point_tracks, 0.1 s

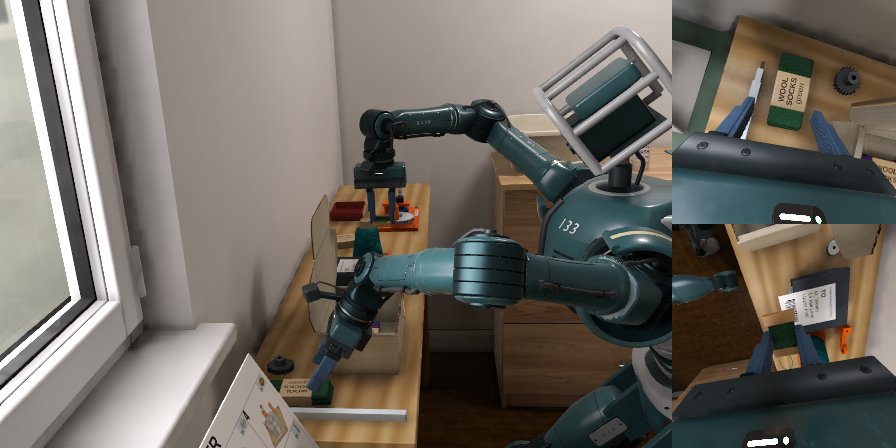R 103 -15 1567, 7 95 31, -99 2 15, 31. L -32 254 1219, -48 82 30, 8 -30 95, 78. Base. Camera 1484, -7 -95 -32
0: (378.7, 163.8, 1.529)
1: (392.9, 216.0, 1.563)
2: (370.1, 216.6, 1.570)
10: (350.3, 315.3, 1.183)
11: (319.5, 356.0, 1.266)
12: (313.7, 384.6, 1.173)
base: (0.000, 0.000, 0.000)

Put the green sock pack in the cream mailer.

0: (378.8, 163.7, 1.529)
1: (391.0, 216.0, 1.563)
2: (372.1, 216.5, 1.570)
10: (353.1, 314.7, 1.192)
11: (321.3, 354.7, 1.275)
12: (317.5, 383.8, 1.181)
